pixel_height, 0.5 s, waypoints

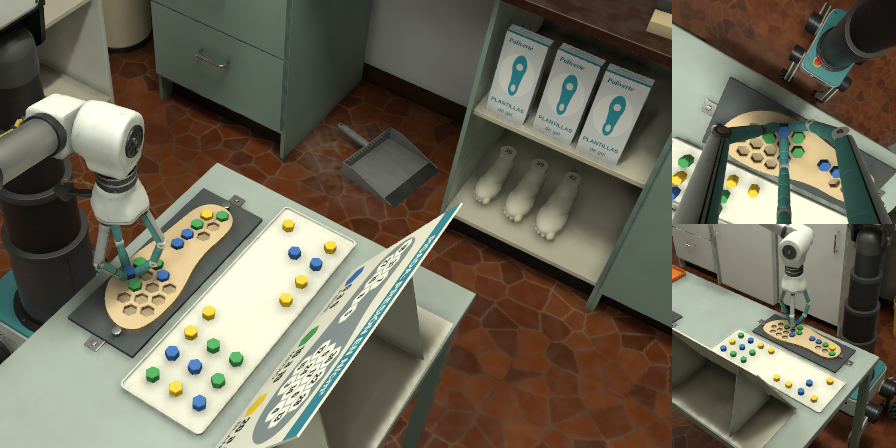R -235 1111 891, 0 100 0, 52 0 85, 15, tips 0 -14 199, 12 7 199, -12 7 199. Camera 1143, 7 74 67, 100 -9 0

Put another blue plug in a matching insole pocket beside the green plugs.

R129267034500500500505t500497500i502501500m498501500
